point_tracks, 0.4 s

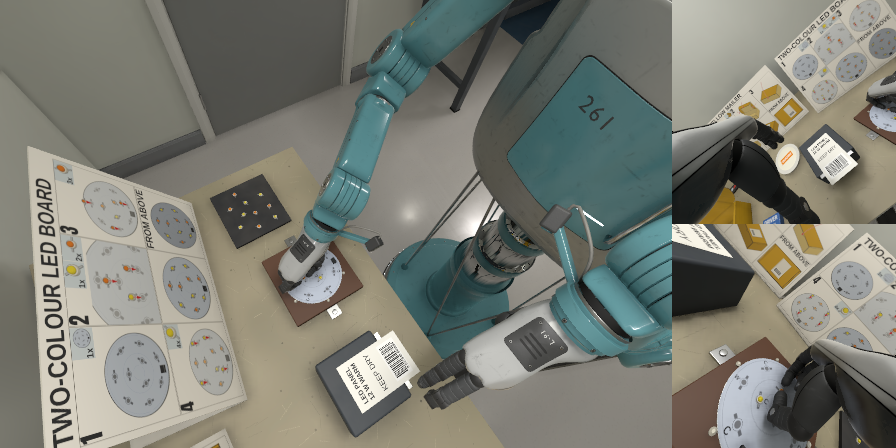R -67 109 697, -5 45 89, -76 56 -32, 3, tips 18 33 106, 18 59 108, 7 44 68. L 156 160 418, -4 45 89, 85 -46 27, 96, tips 15 12 123, 21 -106 124, 4 -106 125. Base. Camera 1484, 4 -45 -89
0: (298.5, 255.6, 0.590)
1: (306.0, 274.2, 0.701)
2: (296.7, 281.3, 0.693)
3: (0.018, 0.033, 0.106)
4: (0.018, 0.059, 0.108)
5: (0.007, 0.044, 0.068)
10: (516.8, 342.6, 0.310)
11: (500.4, 330.5, 0.433)
12: (428.2, 385.4, 0.402)
13: (0.015, 0.012, 0.123)
14: (0.021, -0.106, 0.124)
15: (0.004, -0.106, 0.125)
base: (0.000, 0.000, 0.000)

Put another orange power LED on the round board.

0: (297.8, 253.2, 0.583)
1: (305.8, 272.0, 0.694)
2: (295.8, 279.8, 0.686)
3: (0.018, 0.032, 0.106)
4: (0.018, 0.061, 0.108)
5: (0.006, 0.044, 0.073)
